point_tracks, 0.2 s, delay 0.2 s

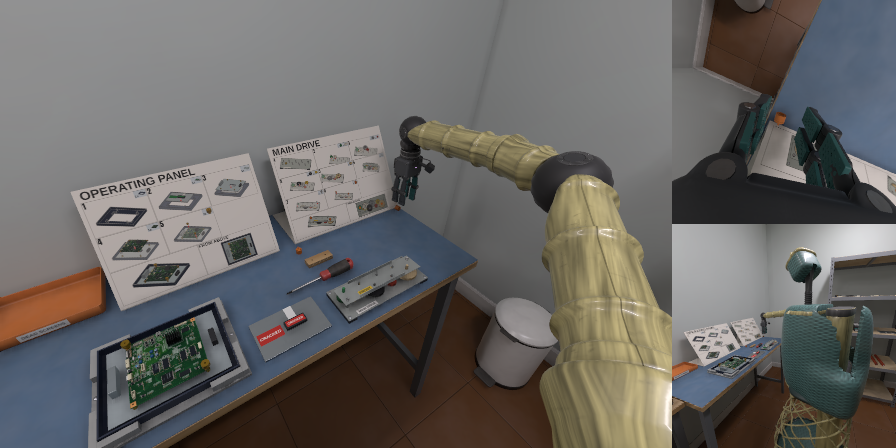R 239 -98 1062, 0 81 58, -76 38 -53, 44. Base. Head -20 35. Camera 606, 0 -81 -58
0: (407.6, 163.3, 0.992)
1: (408.6, 192.1, 1.079)
2: (397.0, 198.0, 1.045)
base: (0.000, 0.000, 0.000)
head: (-0.341, 0.619)

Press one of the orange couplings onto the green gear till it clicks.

0: (406.8, 168.0, 1.003)
1: (406.9, 196.6, 1.086)
2: (397.3, 201.6, 1.059)
